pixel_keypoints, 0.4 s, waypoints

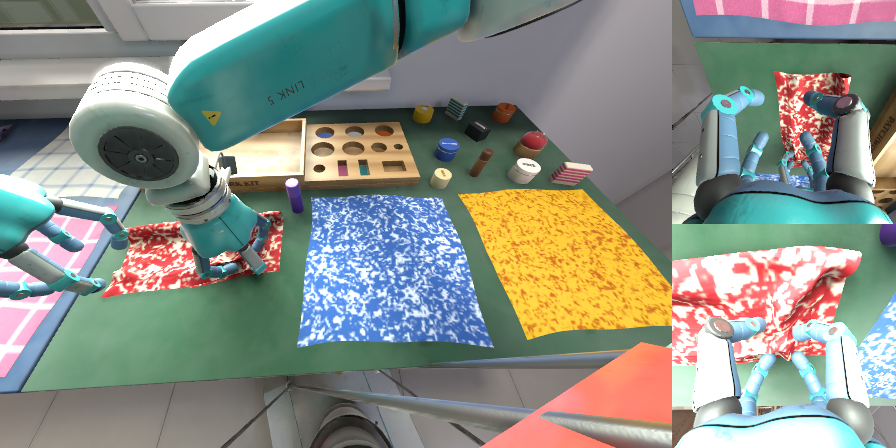R -139 50 344, 2 57 82, 76 52 -38, 42, tips 0 -34 121, 22 0 119, 0 22 118, -23 0 119. L -300 46 264, 0 58 82, -75 -54 38, 60, tips 0 36 123, 37 0 123, 0 -37 123, -37 0 123. Base. Head -22 55. Camera 1103, 0 -57 -82

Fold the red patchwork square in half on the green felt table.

R374475502394524518431576484t500490503i527500505m500527505r474500505 Lt500500500i501500500m500500500r499500500 E500499
